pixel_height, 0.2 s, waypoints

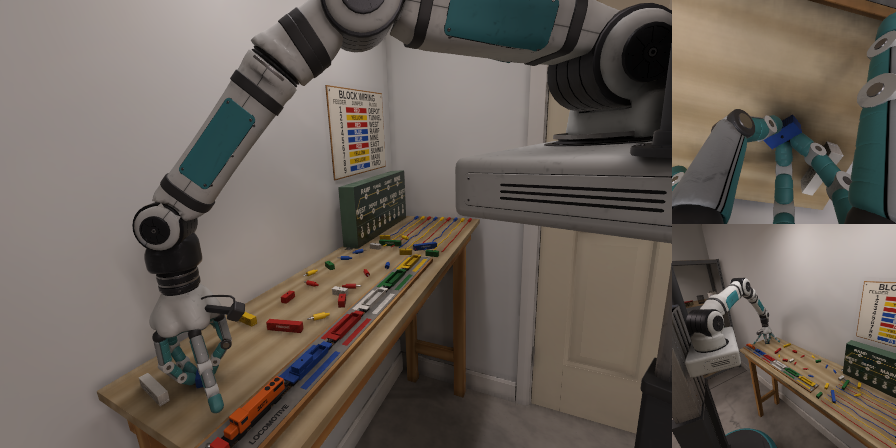R -259 349 490, 0 100 1, -96 0 -28, 15, tips 0 -17 147, 109 -35 133, 9 12 147, -9 12 147, -110 -36 131. Base. Camera 370, -2 24 97, 100 9 0

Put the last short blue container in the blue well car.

R197369021500500500496t500502498i501500499m499498499r501499499l501500501 B500500500
